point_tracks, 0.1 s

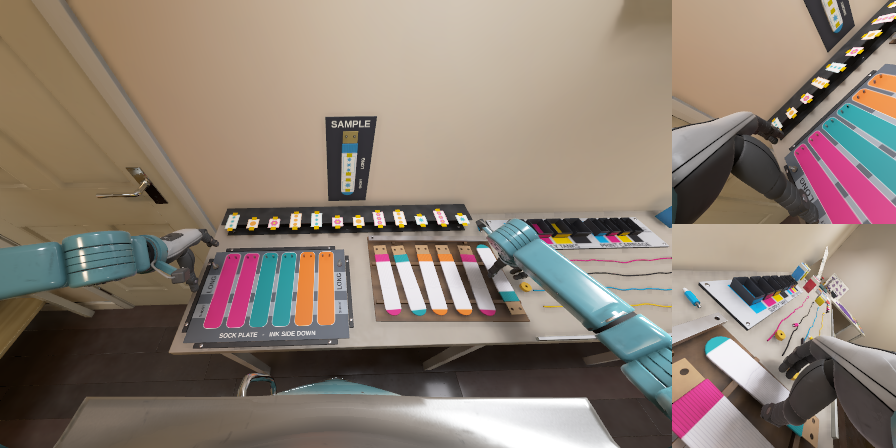R 483 143 645, 0 65 76, 100 -4 3, 52, tips 15 13 124, 21 81 125, 4 81 125. L -311 93 529, 0 64 77, 0 77 -64, 96, tips 15 12 123, 21 -106 124, 4 -106 125. Base. Head 0 50. Camera 627, 0 -64 -77
0: (530.5, 249.3, 0.553)
1: (490.5, 273.1, 0.644)
2: (515.0, 271.9, 0.646)
3: (0.015, 0.013, 0.124)
4: (0.021, 0.081, 0.125)
5: (0.004, 0.081, 0.125)
10: (175.5, 231.1, 0.437)
11: (193.2, 285.6, 0.491)
12: (211.9, 242.2, 0.566)
13: (0.015, 0.012, 0.123)
14: (0.021, -0.106, 0.124)
15: (0.004, -0.106, 0.125)
base: (0.000, 0.000, 0.000)
head: (0.001, 0.872)

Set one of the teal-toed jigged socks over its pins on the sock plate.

0: (527.5, 252.1, 0.562)
1: (488.6, 275.1, 0.653)
2: (512.5, 274.0, 0.655)
4: (0.021, 0.080, 0.125)
head: (0.000, 0.871)
